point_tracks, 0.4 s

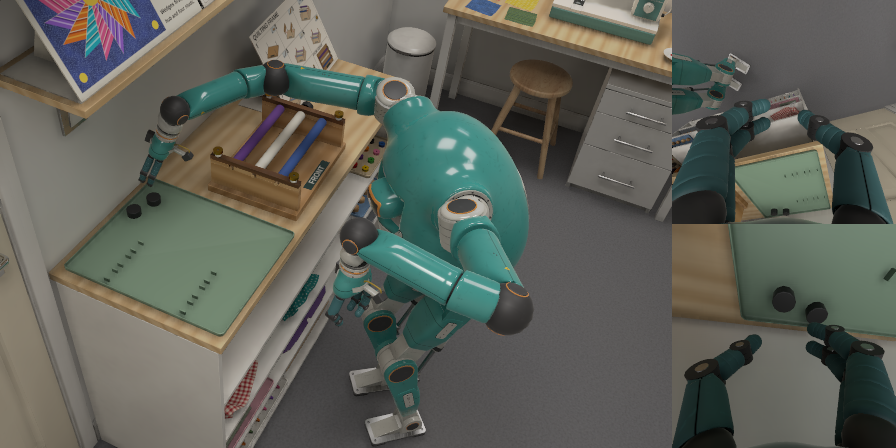R -493 -139 1927, -41 60 69, -21 68 -71, 50, tips 0 -34 145, 12 33 147, -12 33 146. L 24 189 1508, -8 71 70, -70 46 -55, 30, tips 0 24 145, 12 -23 147, -12 -23 147. Base. Camera 1403, 8 -71 -70
0: (162.5, 141.1, 1.844)
1: (156.4, 163.2, 1.952)
2: (146.3, 179.4, 1.902)
3: (0.000, -0.034, 0.145)
4: (0.012, 0.033, 0.147)
5: (-0.012, 0.033, 0.146)
10: (351.9, 275.6, 1.424)
11: (338.0, 319.5, 1.494)
12: (354.4, 306.9, 1.522)
13: (0.000, 0.024, 0.145)
14: (0.012, -0.023, 0.147)
15: (-0.012, -0.023, 0.147)
base: (0.000, 0.000, 0.000)

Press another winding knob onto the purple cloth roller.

0: (162.6, 142.7, 1.849)
1: (156.4, 164.7, 1.956)
2: (146.3, 181.1, 1.907)
4: (0.012, 0.034, 0.147)
10: (351.9, 275.3, 1.424)
11: (338.0, 319.3, 1.495)
12: (354.4, 306.6, 1.522)
15: (-0.012, -0.023, 0.146)
base: (0.000, 0.000, -0.001)
